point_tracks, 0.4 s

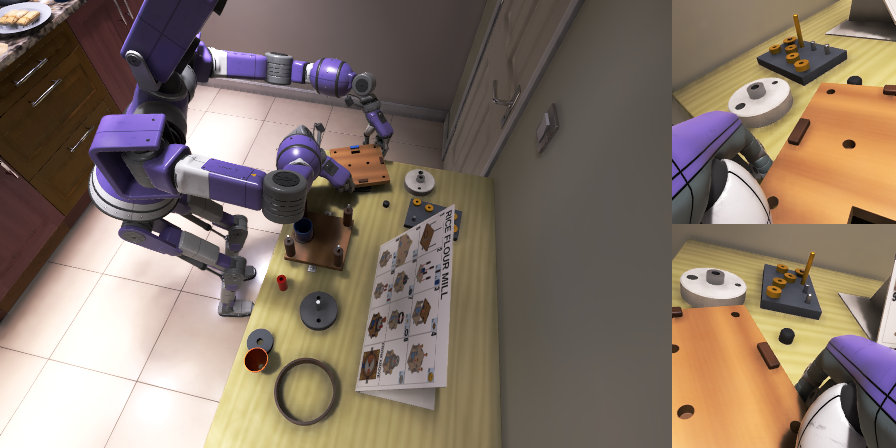R 22 -126 1165, 16 33 93, 80 51 -32, 29, tips 10 17 124, 13 78 125, 6 44 65, -10 42 58. L 129 -248 1245, -19 72 67, -80 -51 32, 28, tips 10 -17 124, 14 -77 125, 7 -44 67, -10 -41 60. Base. Camera 1786, 1 -55 -83
0: (335.8, 165.9, 1.054)
1: (335.7, 180.2, 1.173)
2: (347.9, 187.5, 1.157)
3: (0.010, 0.017, 0.124)
4: (0.013, 0.078, 0.125)
5: (0.006, 0.044, 0.065)
6: (-0.010, 0.042, 0.058)
10: (382.2, 119.2, 1.166)
11: (366.7, 147.9, 1.253)
12: (378.4, 154.1, 1.238)
13: (0.010, -0.017, 0.124)
14: (0.014, -0.077, 0.125)
15: (0.007, -0.044, 0.067)
16: (-0.010, -0.041, 0.060)
base: (0.000, 0.000, 0.000)

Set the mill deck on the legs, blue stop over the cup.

0: (336.7, 154.3, 1.000)
1: (337.2, 171.2, 1.117)
2: (346.7, 175.4, 1.108)
3: (0.018, 0.024, 0.124)
4: (0.015, 0.071, 0.125)
6: (-0.010, 0.042, 0.057)
10: (375.3, 104.3, 1.118)
11: (362.3, 137.2, 1.200)
12: (371.4, 140.8, 1.191)
13: (0.018, -0.024, 0.124)
14: (0.015, -0.071, 0.125)
15: (0.007, -0.044, 0.064)
16: (-0.010, -0.043, 0.057)
